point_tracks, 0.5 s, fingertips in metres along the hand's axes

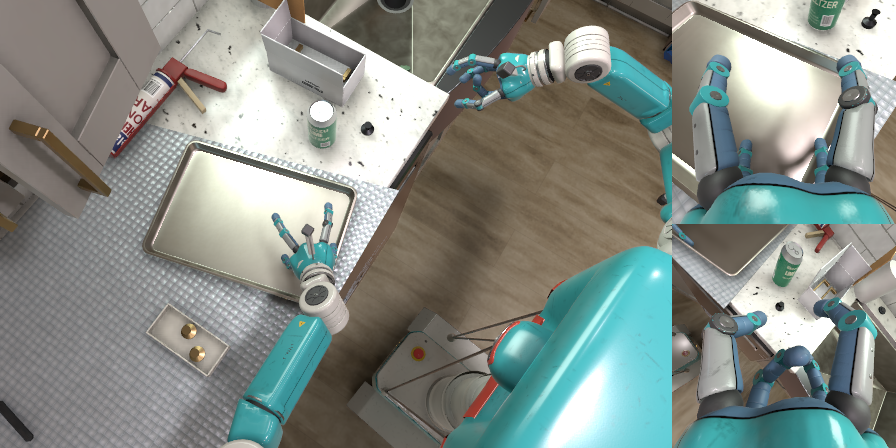R 239 -250 983, -80 12 59, 27 -80 54, 53, tips 0 -33 123, 48 0 123, 0 34 124, 17 0 84. L -59 20 1047, -19 -57 80, 61 -71 -36, 126, tips 0 73 123, 73 0 123, 0 -72 123, -70 0 124. Camera 1063, 1 -31 -95
0: (528.0, 70.9, 0.913)
1: (460.0, 103.0, 0.963)
2: (465.5, 76.9, 1.003)
3 thumb: (0.000, -0.033, 0.123)
4 index: (0.048, 0.000, 0.123)
5 middle: (0.000, 0.034, 0.124)
6 ring: (0.017, 0.000, 0.084)
10: (314.7, 271.6, 0.951)
11: (327.5, 206.7, 1.021)
12: (284.2, 257.9, 1.074)
13 thumb: (0.000, 0.073, 0.123)
14 index: (0.073, 0.000, 0.123)
15 middle: (0.000, -0.072, 0.123)
16 ring: (-0.070, 0.000, 0.124)

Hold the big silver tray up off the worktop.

0: (463.9, 102.6, 0.972)
1: (402.4, 120.2, 1.037)
2: (416.1, 93.4, 1.065)
5 middle: (0.000, 0.033, 0.124)
10: (352.0, 283.3, 0.947)
11: (362.5, 217.3, 1.017)
12: (317.5, 268.3, 1.070)
15 middle: (0.000, -0.073, 0.123)
16 ring: (-0.076, 0.000, 0.122)
